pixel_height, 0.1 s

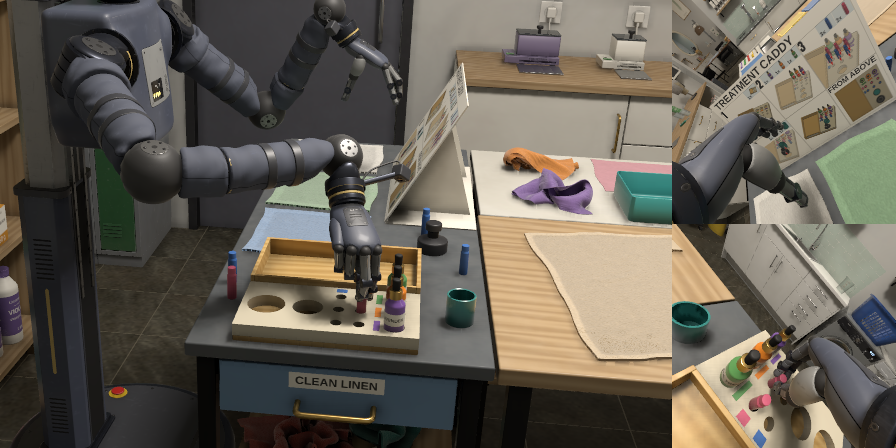R 66 623 1251, 0 100 -9, 26 -8 -96, 5, tips 15 36 124, 24 55 126, 7 57 126, -10 42 56, -22 42 51. L 98 489 1979, 0 100 0, -99 0 11, 96, tips 15 12 123, 21 -106 124, 4 -106 125, -12 -107 122, -28 -104 102. Base. Camera 689, 1 38 93, 100 -4 0

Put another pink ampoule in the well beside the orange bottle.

R362289066500500500495t501509498i499495498m500494498r500500500l501500500 L370097200 B500500500
